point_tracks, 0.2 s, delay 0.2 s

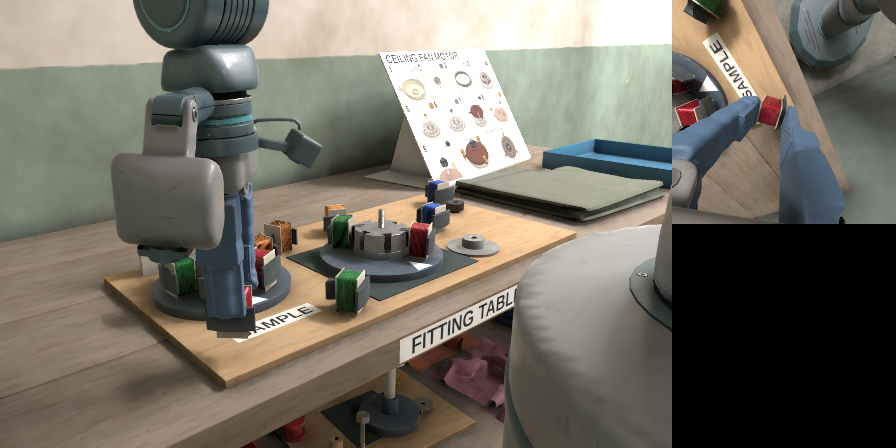R -95 67 501, 2 95 30, -7 30 -95, 30. Camera 292, -1 -95 -31
0: (215.5, 164.8, 0.465)
1: (233.4, 287.9, 0.525)
2: (219.3, 312.8, 0.477)

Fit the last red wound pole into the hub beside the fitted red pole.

0: (279.1, 95.7, 0.503)
1: (287.3, 219.5, 0.558)
2: (284.0, 232.7, 0.520)
